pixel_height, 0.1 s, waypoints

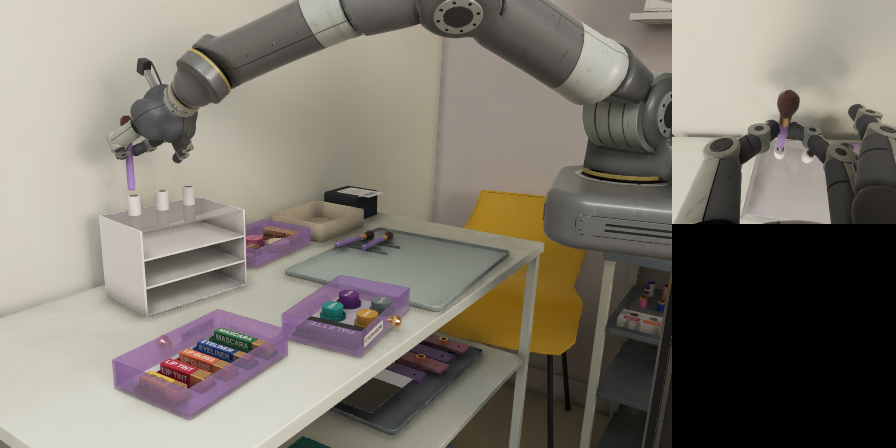R -372 173 1135, -65 53 54, 62 -4 78, 9, tips 0 -17 175, 30 93 177, 0 15 178, -30 93 176. Base. Camera 460, 0 26 96, 100 -1 0

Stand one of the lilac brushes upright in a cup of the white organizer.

R132148287500500500491t500505498i500501500m500493497r500501500 B501500499
